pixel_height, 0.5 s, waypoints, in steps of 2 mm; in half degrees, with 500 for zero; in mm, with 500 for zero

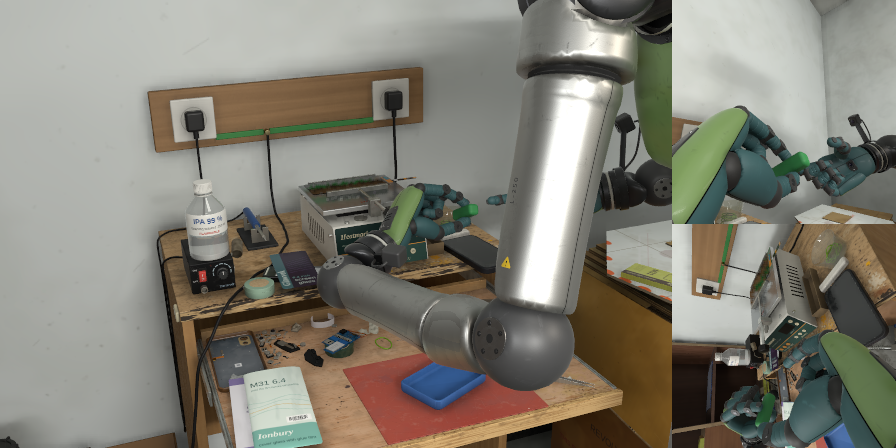R 254 344 1041, -94 -12 -33, -34 52 78, 47, tips 15 4 124, 15 89 125, 6 43 73, -10 41 65, -21 39 59. L 173 354 996, 90 21 37, 2 84 -54, 4, tips 15 -33 124, 16 -60 125, 7 -45 63, -10 -42 56, -22 -41 51. Camera 1265, -1 34 94, 100 4 0

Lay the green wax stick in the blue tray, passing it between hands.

R524191460500500500501t500500500i500500500m500500501r500499501l500500500 L457244435485500537496t501489497i502510497m500500500r501500500l501501501
